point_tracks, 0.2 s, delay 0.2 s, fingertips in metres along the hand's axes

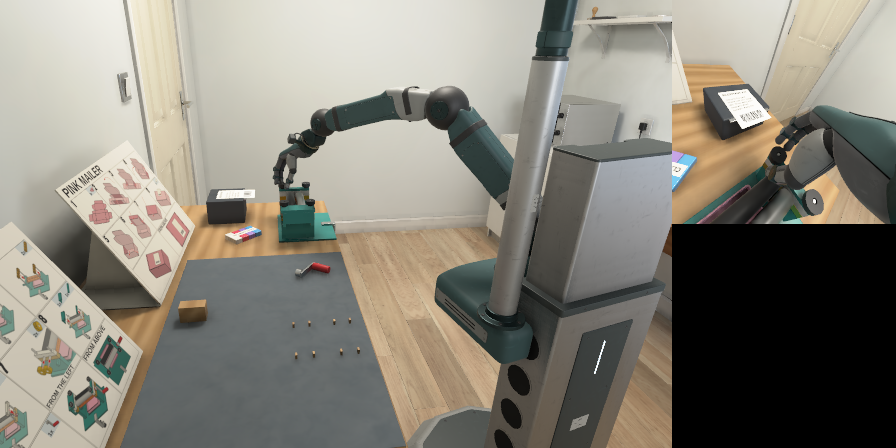R -162 -125 1331, -26 94 22, -56 -33 76, 34, tips 15 23 124, 25 71 125, 6 72 125. Base. Camera 527, 1 -92 -39
0: (291.3, 143.5, 1.304)
1: (286.4, 184.3, 1.310)
2: (278.1, 179.7, 1.351)
3 thumb: (0.015, 0.023, 0.124)
4 index: (0.025, 0.071, 0.125)
5 middle: (0.006, 0.072, 0.125)
base: (0.000, 0.000, 0.000)

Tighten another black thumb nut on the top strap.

0: (291.1, 143.6, 1.303)
1: (286.2, 184.5, 1.310)
2: (278.0, 179.9, 1.350)
3 thumb: (0.015, 0.021, 0.124)
4 index: (0.023, 0.071, 0.125)
5 middle: (0.006, 0.071, 0.125)
